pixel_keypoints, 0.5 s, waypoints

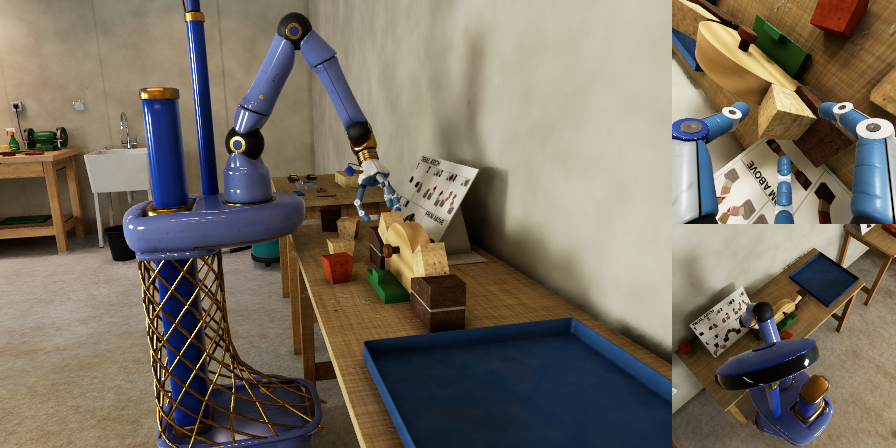R 134 -37 1346, 26 92 -30, -16 35 92, 87, tips 0 -52 146, 45 26 146, -44 26 146. Base. Camera 453, -3 -97 -24

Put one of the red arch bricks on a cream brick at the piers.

R516405538528453543528469550t500500500i500500500m500500500
